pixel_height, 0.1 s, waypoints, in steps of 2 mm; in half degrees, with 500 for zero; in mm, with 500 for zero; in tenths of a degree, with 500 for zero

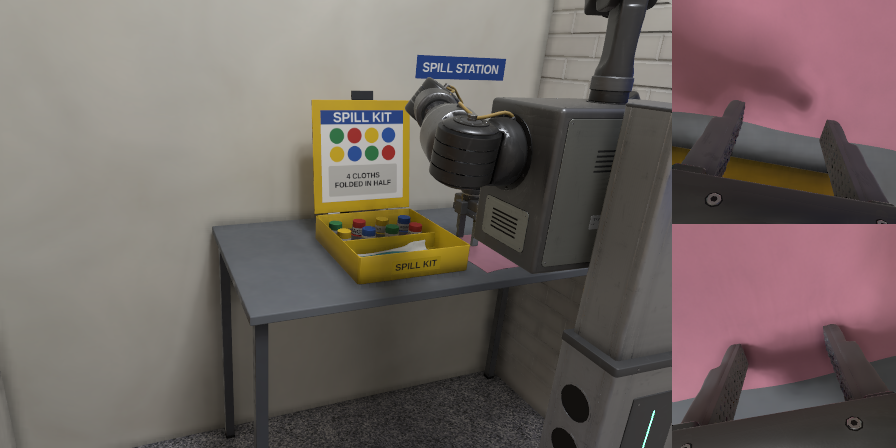R 575 527 1412, 0 100 0, -35 0 94, 60. L 400 493 1341, 0 100 0, 35 0 -94, 60. Base. Camera 1340, 1 33 94, 100 -4 0

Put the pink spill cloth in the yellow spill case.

R516241406500500500497 L466236424500500500500 B500500500
